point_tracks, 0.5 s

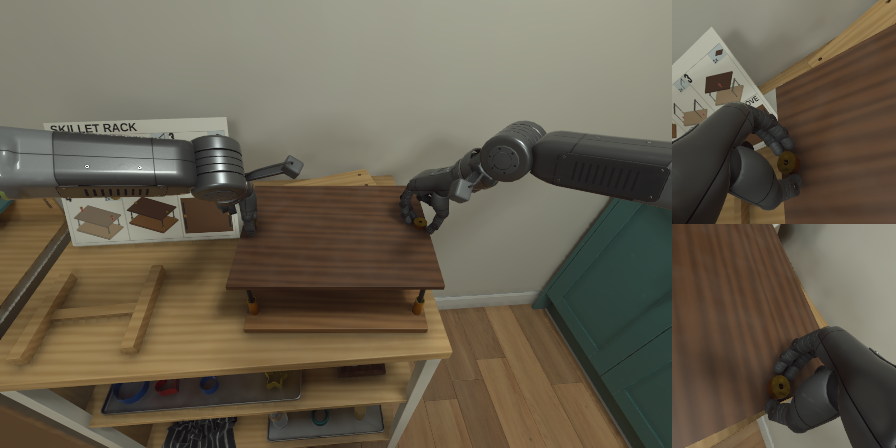R 166 -5 636, 0 73 69, -71 -49 51, 31, tips 15 24 125, 24 70 126, 6 69 125, -10 41 66, -22 40 59. L -168 -4 635, 0 72 69, 26 67 -70, 29, tips 15 -25 124, 23 -69 125, 6 -69 125, -10 -41 64, -22 -39 59. Base. Head 0 44. Camera 1128, 0 -72 -69
0: (432.0, 169.4, 0.553)
1: (430.6, 227.0, 0.623)
2: (408.9, 214.6, 0.649)
3: (0.015, 0.024, 0.125)
4: (0.024, 0.070, 0.126)
5: (0.006, 0.069, 0.125)
6: (-0.010, 0.041, 0.066)
7: (-0.022, 0.040, 0.059)
10: (236.1, 170.1, 0.552)
11: (250.2, 229.6, 0.618)
12: (248.3, 212.9, 0.652)
13: (0.015, -0.025, 0.124)
14: (0.023, -0.069, 0.125)
15: (0.006, -0.069, 0.125)
16: (-0.010, -0.041, 0.064)
17: (-0.022, -0.039, 0.059)
base: (0.000, 0.000, 0.000)
head: (0.002, 0.761)

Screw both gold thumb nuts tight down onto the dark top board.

0: (432.8, 169.6, 0.553)
1: (433.2, 221.0, 0.635)
2: (406.9, 220.2, 0.637)
4: (0.023, 0.070, 0.126)
6: (-0.010, 0.040, 0.065)
10: (237.4, 169.7, 0.553)
11: (261.0, 223.8, 0.630)
12: (239.3, 217.8, 0.642)
16: (-0.010, -0.040, 0.065)
17: (-0.021, -0.039, 0.059)
